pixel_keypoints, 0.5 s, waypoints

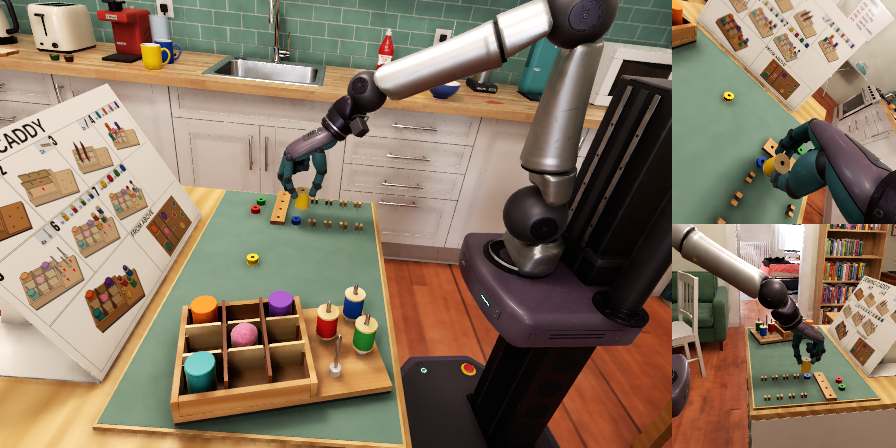R -71 -70 828, -10 85 52, -99 -2 -16, 22, tips 15 26 125, 24 63 126, 6 64 125, -10 40 58, -21 40 53. Base. Camera 1310, 10 -85 -52

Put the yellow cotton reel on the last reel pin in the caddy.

R479387316482482330467482331t502516496i499492498m500495498r499502498l500501499 B500500500
